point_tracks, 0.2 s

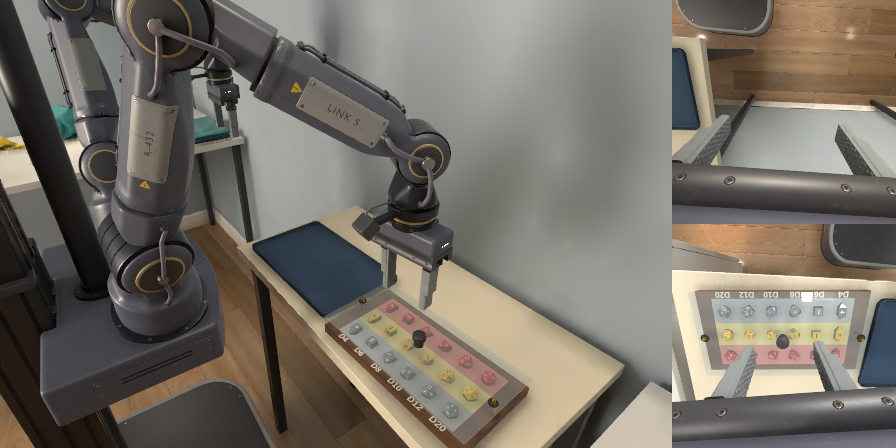R 109 101 630, 3 87 49, -68 -35 65, 60. L -305 -270 1145, 2 87 49, -53 -41 74, 110. Base. Camera 1363, -2 -87 -49
0: (410.9, 220.5, 0.571)
1: (427.1, 300.6, 0.604)
2: (386.1, 277.0, 0.656)
10: (219.2, 82.1, 1.086)
11: (218.6, 121.4, 1.194)
12: (234.2, 132.2, 1.097)
base: (0.000, 0.000, 0.000)

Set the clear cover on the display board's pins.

done
